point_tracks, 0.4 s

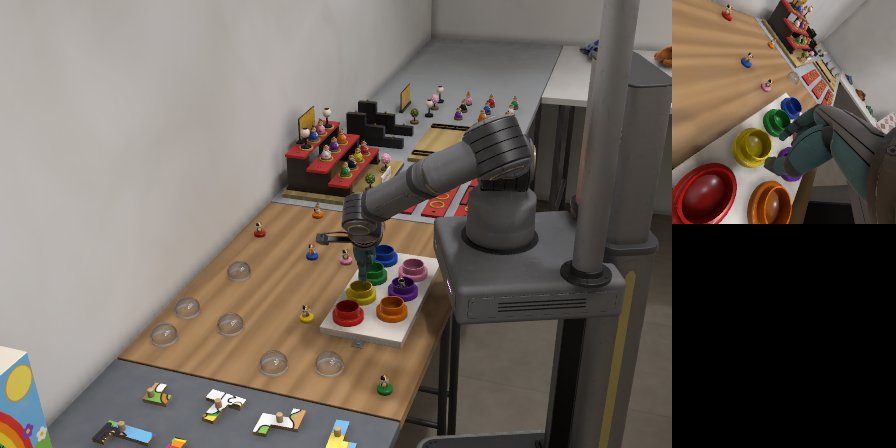R 61 99 1632, 4 89 46, 21 -46 86, 18, tips 13 18 104, 13 61 106, 5 36 62. Base. Camera 936, -3 -88 -46
0: (363.2, 219.1, 1.577)
1: (362.8, 275.8, 1.616)
2: (366.1, 266.3, 1.649)
3: (0.013, 0.018, 0.104)
4: (0.013, 0.061, 0.106)
5: (0.005, 0.036, 0.062)
base: (0.000, 0.000, 0.000)

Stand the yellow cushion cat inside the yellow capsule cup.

0: (326.6, 226.2, 1.559)
1: (330.1, 283.3, 1.598)
2: (327.9, 273.4, 1.632)
3: (0.013, 0.017, 0.104)
